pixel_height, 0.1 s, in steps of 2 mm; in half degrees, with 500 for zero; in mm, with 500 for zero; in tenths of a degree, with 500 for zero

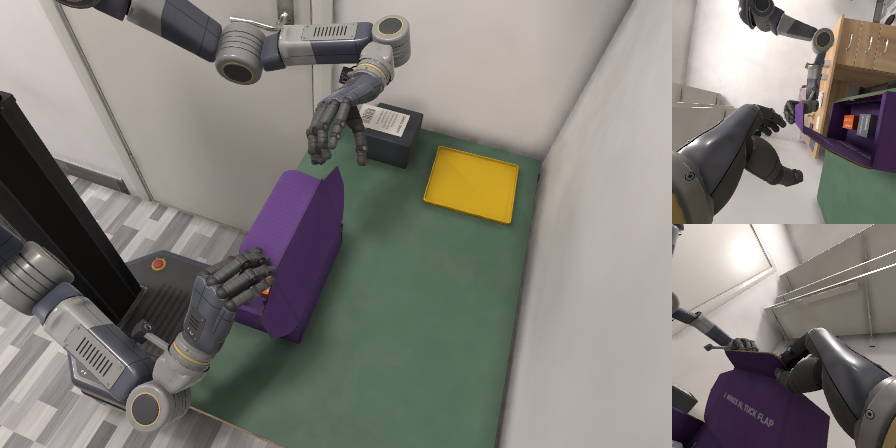R -104 582 349, 70 9 71, -4 -99 16, 0, tips 17 43 123, 22 58 128, 4 53 126, -13 48 122, -27 49 109. L 19 553 539, 5 61 -79, 82 43 38, 75, tips 15 -2 125, 21 -92 125, 4 -92 126, -13 -92 121, -27 -93 108. Base. Camera 1605, 2 81 59, 100 -2 0

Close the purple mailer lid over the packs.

R261267504478497481500t495505498i498484494m500495498r501497499l500500500 L337171515500500500500t500500500i500500500m500500500r501500500l500499500 B500500500
